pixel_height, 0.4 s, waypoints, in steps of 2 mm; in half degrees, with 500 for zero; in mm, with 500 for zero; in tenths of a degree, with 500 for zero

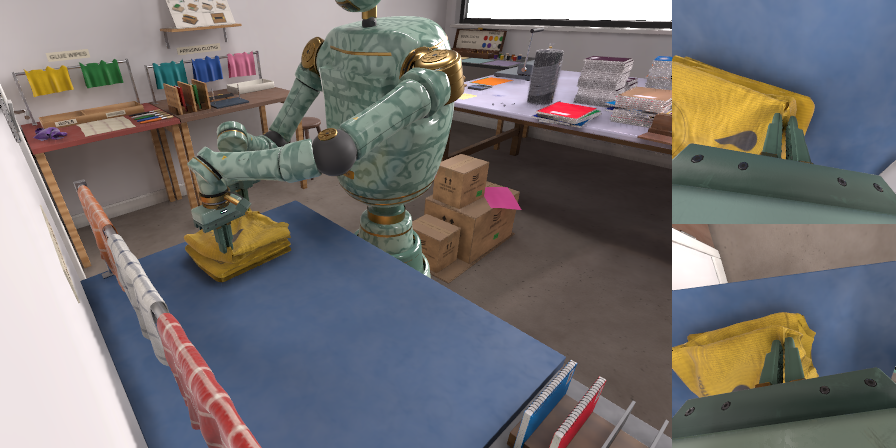R -293 532 1037, -1 100 0, 70 1 71, 5. L -295 530 831, 0 100 1, -68 0 -73, 7. Base. Camera 1376, -2 50 87, 100 4 0

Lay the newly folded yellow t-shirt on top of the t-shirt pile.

R241207420500498500502 L223248422500503500499
